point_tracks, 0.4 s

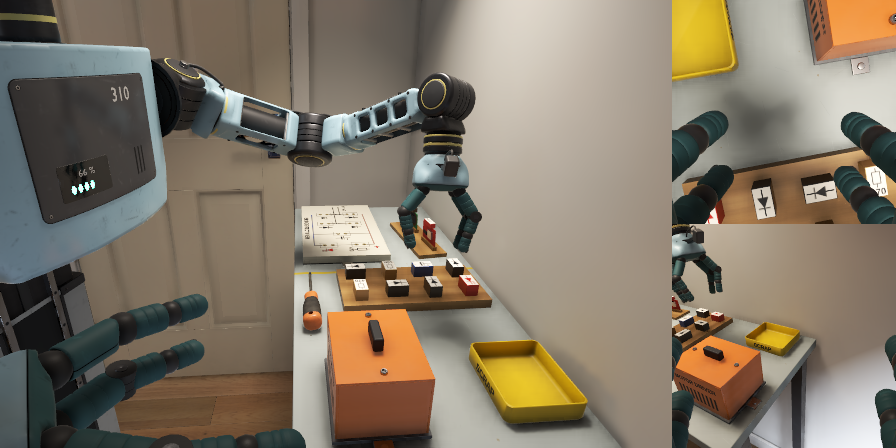R -67 96 237, 81 -4 59, 57 34 -75, 112, tips 19 -66 131, 19 66 131, -19 66 131, -19 -66 131. L 158 26 655, -6 100 8, -100 -6 7, 63, tips 19 40 131, 19 -40 131, -19 -40 131, -19 40 131. Base. Camera 435, 1 -93 -37
0: (-70.6, 474.9, 0.167)
1: (185.1, 329.8, 0.287)
2: (270.7, 483.7, 0.188)
3: (0.019, -0.066, 0.131)
4: (0.019, 0.066, 0.131)
5: (-0.019, 0.066, 0.131)
6: (-0.019, -0.066, 0.131)
10: (440.3, 163.1, 0.646)
11: (407.9, 237.6, 0.659)
12: (461.3, 241.1, 0.652)
13: (0.019, 0.040, 0.131)
14: (0.019, -0.040, 0.131)
15: (-0.019, -0.040, 0.131)
16: (-0.019, 0.040, 0.131)
base: (0.000, 0.000, 0.000)

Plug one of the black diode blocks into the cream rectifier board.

0: (-69.6, 472.9, 0.167)
1: (185.1, 328.9, 0.287)
2: (270.6, 481.6, 0.188)
10: (447.2, 163.8, 0.697)
11: (416.9, 230.2, 0.737)
12: (462.4, 229.0, 0.745)
